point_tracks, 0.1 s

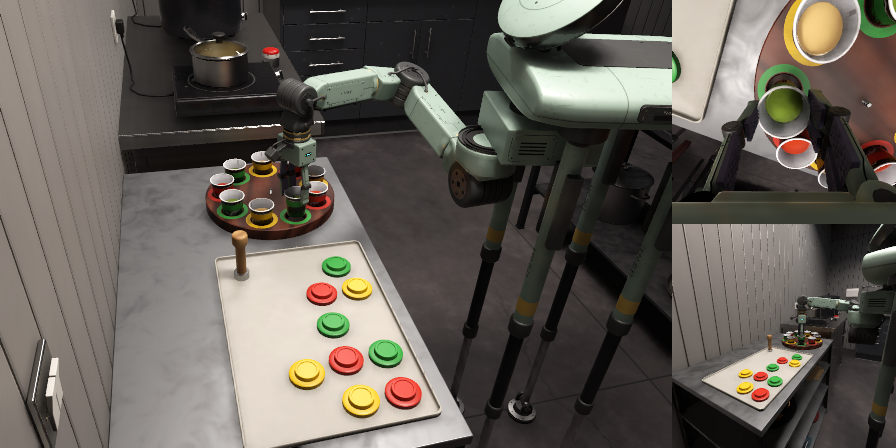R -98 -79 1431, -5 82 57, -67 -45 59, 51. Base. Camera 1657, 5 -82 -57
0: (295.6, 146.9, 1.362)
1: (304.4, 196.8, 1.410)
2: (286.2, 184.8, 1.452)
base: (0.000, 0.000, 0.000)

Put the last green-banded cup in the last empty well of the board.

0: (295.6, 146.8, 1.362)
1: (303.7, 196.4, 1.411)
2: (286.8, 185.1, 1.450)
